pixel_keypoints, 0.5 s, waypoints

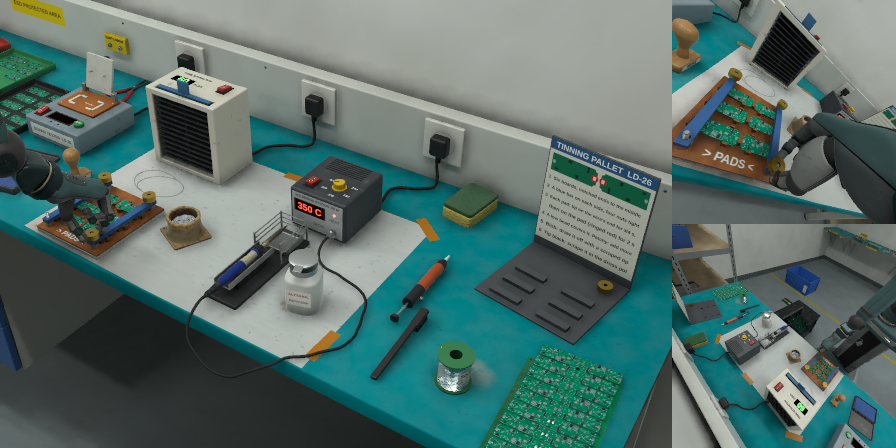R -424 12 1440, 0 80 60, 82 -35 46, 9, tips 11 30 124, 17 63 125, 7 45 71. Base. Camera 917, 0 -80 -60

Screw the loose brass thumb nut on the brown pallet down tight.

R244422500248514499266504500t492497500i510503500m500500500 B499500500
